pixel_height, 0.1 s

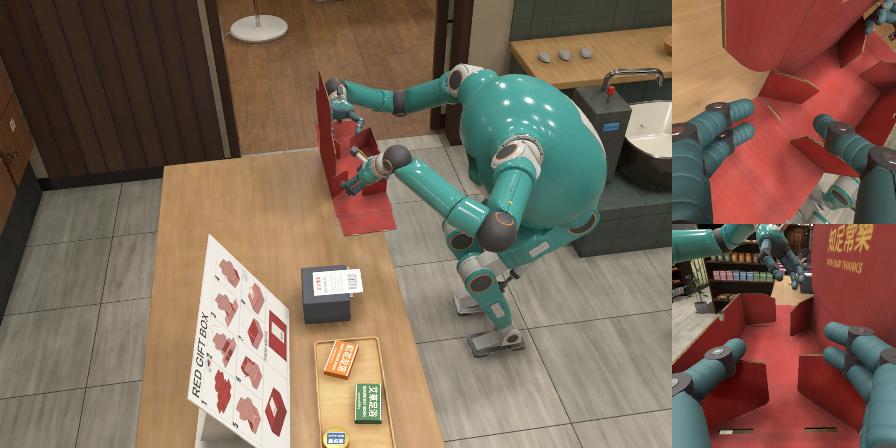R -17 1132 1750, 13 7 -99, -99 -9 -13, 67, tips 0 -42 146, 12 42 147, -12 42 146. L 7 1113 1486, -45 67 59, 57 -29 76, 50, tips 0 34 146, 12 -33 147, -12 -33 147. Base. Camera 1218, -3 65 76, 100 4 0

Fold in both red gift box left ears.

R344133076502499498501t500500500i500500500m500499500 L349171106491473490503t500502500i500498500m500498500
